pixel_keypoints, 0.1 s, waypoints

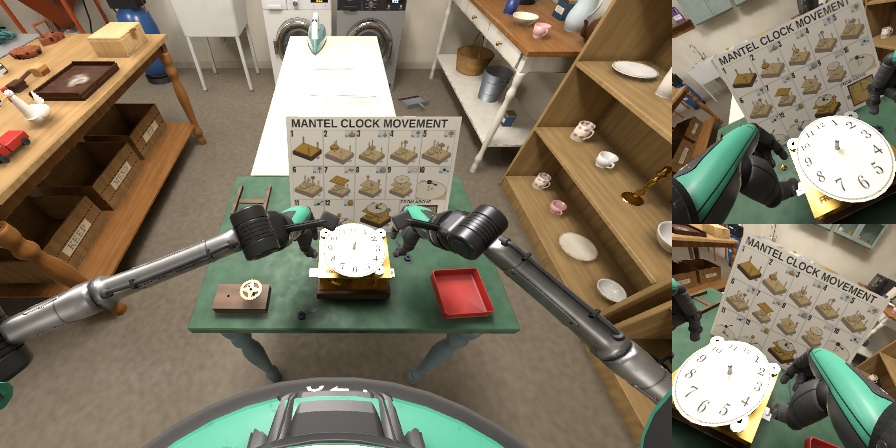R 129 41 602, -28 59 76, 0 -79 61, 17, tips 15 25 125, 15 69 125, 6 43 74, -10 40 66, -22 39 60. L -48 43 603, 27 59 76, 1 79 -62, 17, tips 15 -24 124, 16 -69 126, 6 -43 74, -10 -40 66, -21 -39 60. Base. Head 0 52. Camera 1489, 0 -62 -78

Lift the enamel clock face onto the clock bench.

R585481518559541519557523512t500500500i500500500m500500500r500500499l500500500 L459483518479542519479525512t500500500i500500500m501500500r500500500l500500500 B500500500 E497496
